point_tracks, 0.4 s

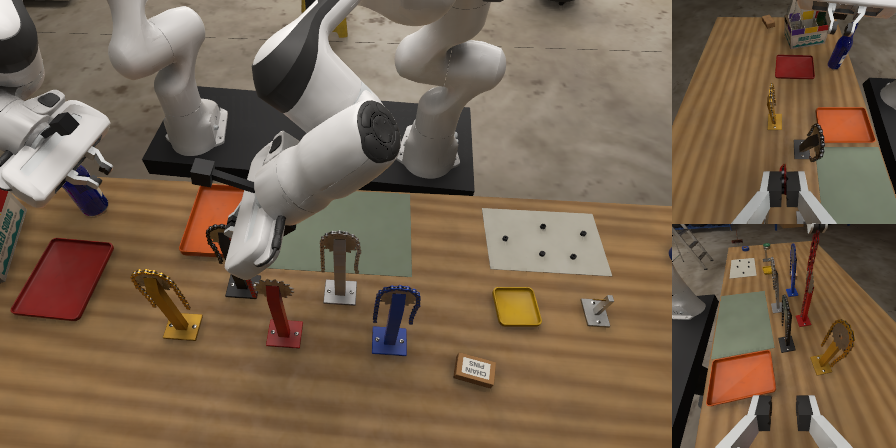R -414 -87 773, 80 51 32, -28 78 -55, 20. L -149 1 652, -70 36 61, 8 -81 58, 4. Camera 857, -2 -58 -81
0: (27.5, 133.5, 0.735)
1: (104.2, 164.9, 0.784)
2: (90.9, 181.5, 0.762)
10: (285.3, 190.4, 0.578)
11: (235.4, 217.2, 0.659)
12: (231.9, 230.3, 0.645)

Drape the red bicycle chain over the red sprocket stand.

0: (27.4, 133.6, 0.735)
1: (104.2, 164.8, 0.784)
2: (91.0, 181.5, 0.762)
10: (273.4, 204.4, 0.564)
11: (225.4, 232.3, 0.645)
12: (222.1, 244.6, 0.632)
